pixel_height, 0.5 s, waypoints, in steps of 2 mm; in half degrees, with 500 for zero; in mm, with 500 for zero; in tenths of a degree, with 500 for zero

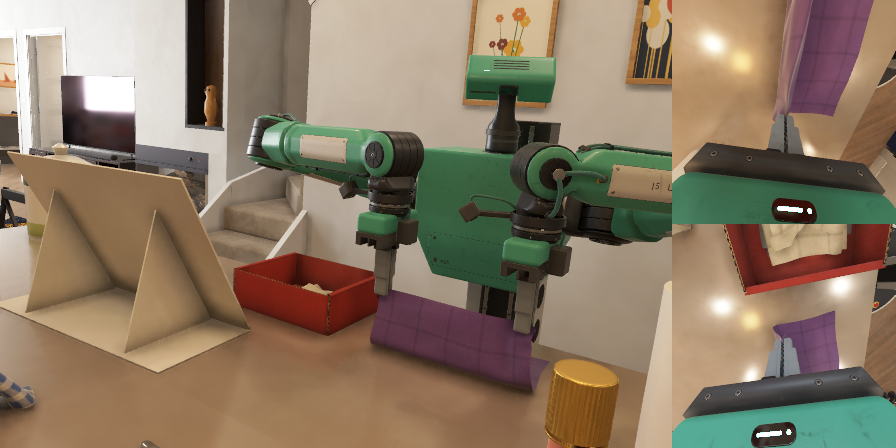R 91 270 850, 0 100 -1, 58 1 81, 2. L 273 270 722, 0 100 0, 59 1 81, 2. Base. Camera 1286, 1 20 98, 100 -6 0

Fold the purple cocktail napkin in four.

R389290501500500499498 L527326501500500500498 B500500500
